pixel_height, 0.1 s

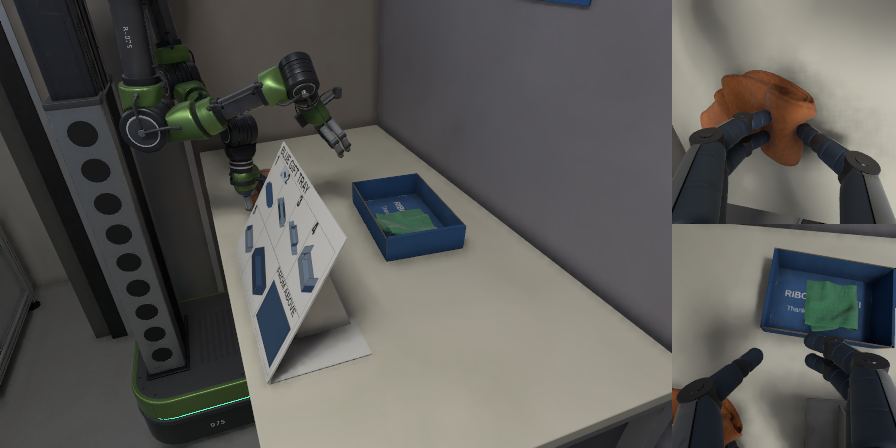R -12 424 1044, 47 87 16, 45 -8 -89, 42, tips 0 -30 145, 12 29 147, -12 29 146. L -232 594 1089, 19 84 51, -29 54 -79, 26, tips 0 22 145, 12 -21 147, -12 -22 147. Base. Camera 625, -2 53 85, 100 4 0

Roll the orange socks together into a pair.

R336145201500500500501t500500500i500500500m500501500 L261199028497500502491t500495500i500505500m500505500 B500500500
